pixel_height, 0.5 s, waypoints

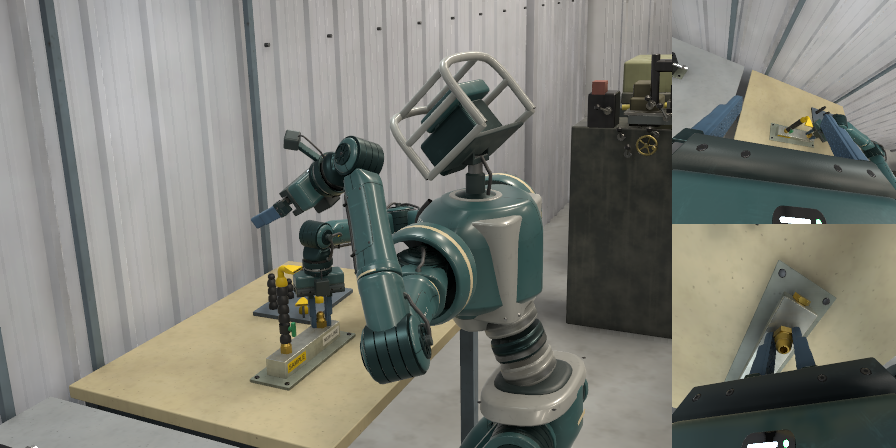R -72 728 1745, 0 100 0, 97 0 23, 23. L -114 343 1352, -66 46 60, 54 -28 80, 110. Base. Camera 790, -1 27 96, 100 5 0

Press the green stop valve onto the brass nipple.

R320320062500501500511 L279202447 B500500500
